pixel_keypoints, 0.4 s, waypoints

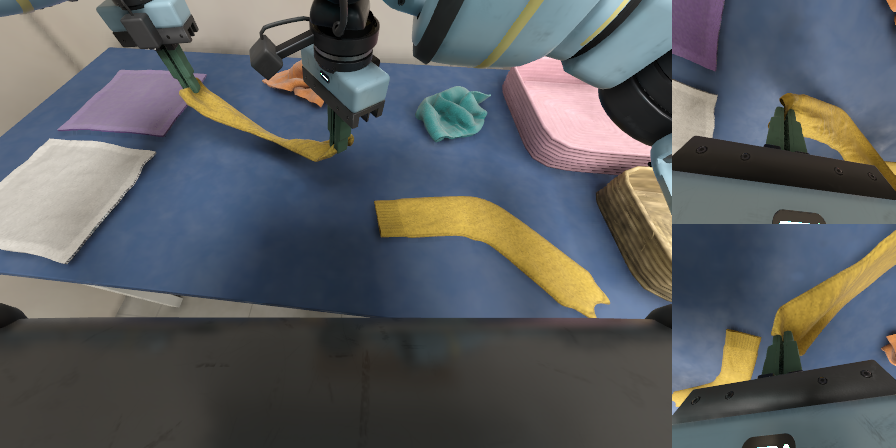R 4 -130 355, -3 45 89, -57 -74 36, 2. L -279 -267 429, 5 48 87, 100 -4 -4, 3. Base. Head 0 61. Camera 376, 0 -48 -88

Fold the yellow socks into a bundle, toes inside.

R550203351536364398528354396 L311131390374270416359272418 B500500500
